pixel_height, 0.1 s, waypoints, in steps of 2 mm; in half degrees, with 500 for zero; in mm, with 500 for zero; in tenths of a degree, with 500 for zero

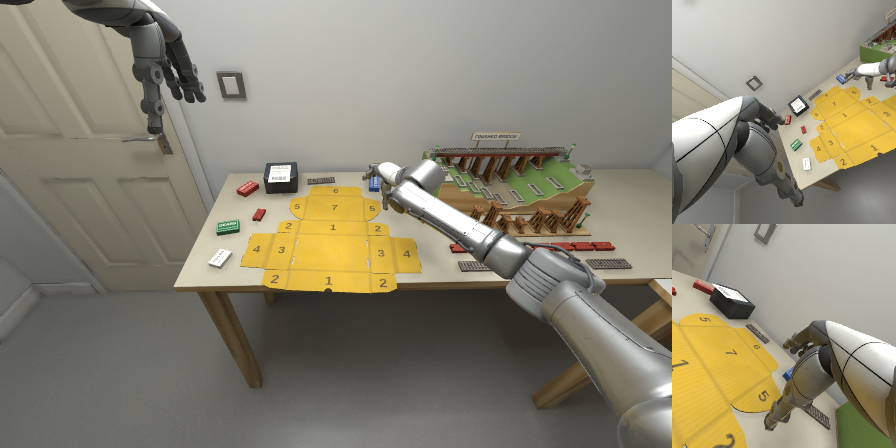R 127 521 747, -17 92 35, -39 -39 83, 104, tips 9 -10 133, 25 112 135, 6 113 135, -11 113 131. L -222 140 409, 0 100 0, 3 0 -100, 104, tips 9 10 133, 25 -112 135, 6 -113 135, -11 -113 131. Base. Camera 1480, 0 66 75, 100 0 0

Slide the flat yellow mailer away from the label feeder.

R374190480500500500500t500500500i500500500m500500500r500500500 L202124650500500500489t501492500i500509500m500509500r500508500 B499500500
